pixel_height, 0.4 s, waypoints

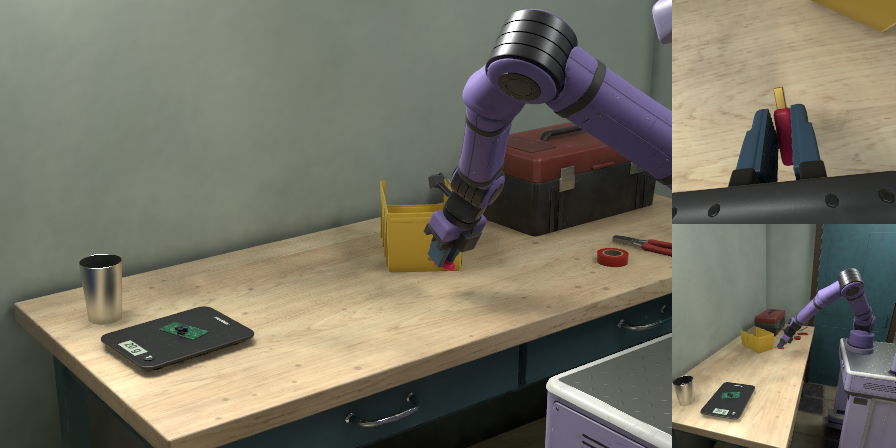R 185 708 1956, -28 87 41, 81 -1 58, 15. Camera 793, -1 31 95, 100 2 0

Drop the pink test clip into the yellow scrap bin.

R432198167502502502485
